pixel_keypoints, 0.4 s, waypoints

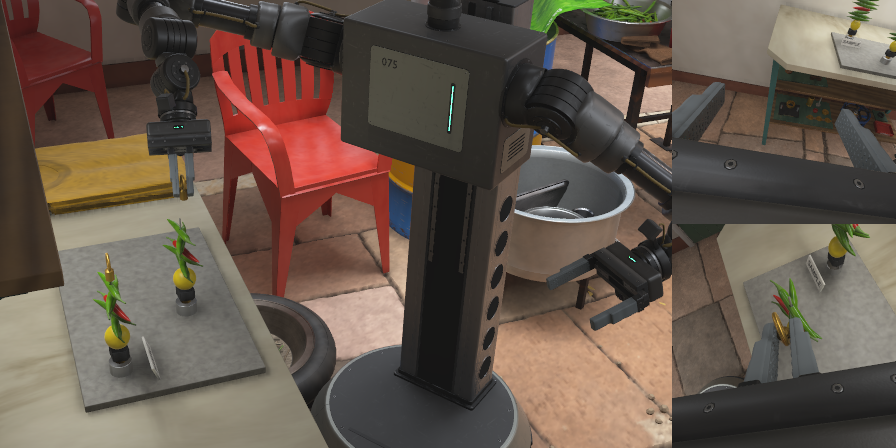R -267 -61 1645, 11 96 -25, -98 7 -16, 13. L 371 119 1455, -89 42 -16, -36 -45 82, 110. Camera 1040, 2 -86 -52

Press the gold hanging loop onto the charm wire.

R343354493353450492341451493 L803563500715582500761646500
